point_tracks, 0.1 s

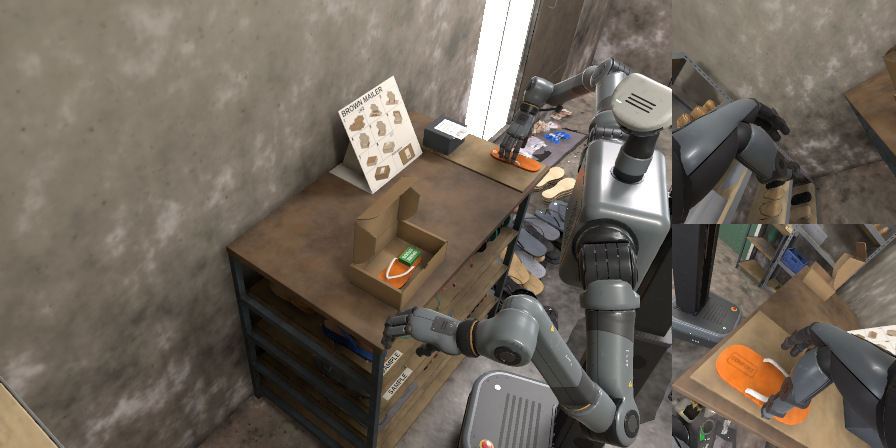R 635 -254 2029, 0 73 68, -62 53 -57, 87, tips 16 -5 124, 28 98 125, 6 99 125, -17 99 121. L 138 224 1104, -37 54 75, 82 57 0, 46, tips 17 -16 124, 26 -78 125, 6 -78 125, -15 -78 121. Base. Camera 1249, 0 -73 -68
0: (523.5, 121.4, 1.947)
1: (522.6, 143.7, 2.060)
2: (509.1, 157.7, 1.998)
3: (0.016, -0.005, 0.124)
4: (0.028, 0.098, 0.125)
5: (0.006, 0.099, 0.125)
6: (-0.017, 0.099, 0.121)
10: (439.3, 313.6, 1.013)
11: (421.5, 349.8, 1.104)
12: (393.1, 330.2, 1.104)
13: (0.017, -0.016, 0.124)
14: (0.026, -0.078, 0.125)
15: (0.006, -0.078, 0.125)
16: (-0.015, -0.078, 0.121)
base: (0.000, 0.000, 0.000)

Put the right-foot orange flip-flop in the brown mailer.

0: (523.3, 122.0, 1.951)
1: (522.2, 144.0, 2.063)
2: (508.8, 158.1, 2.002)
4: (0.029, 0.098, 0.125)
6: (-0.018, 0.098, 0.121)
10: (439.1, 313.9, 1.013)
11: (421.4, 350.2, 1.104)
12: (392.9, 330.5, 1.104)
14: (0.026, -0.079, 0.125)
16: (-0.016, -0.078, 0.121)
